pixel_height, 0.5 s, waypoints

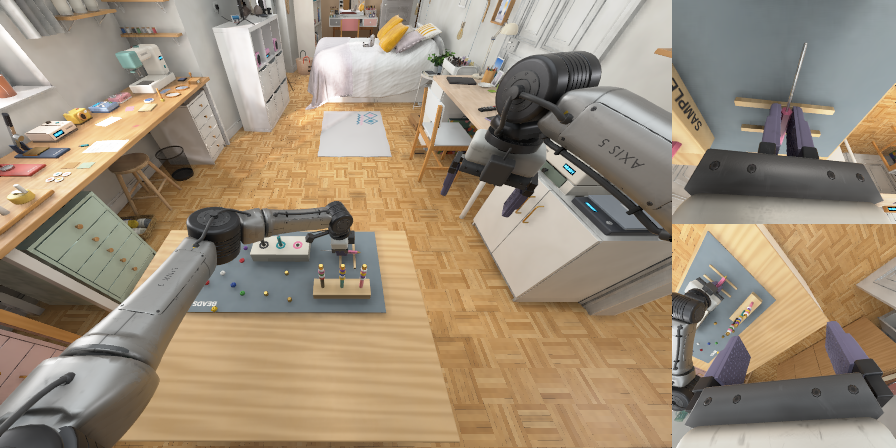R 256 270 308, 0 100 0, 85 0 -53, 94. L 21 662 459, 9 100 0, 7 0 100, 11. Base. Camera 700, 0 75 66, 100 0 0

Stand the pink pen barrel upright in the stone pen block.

R476194431 L336243074503565509489 B500500500
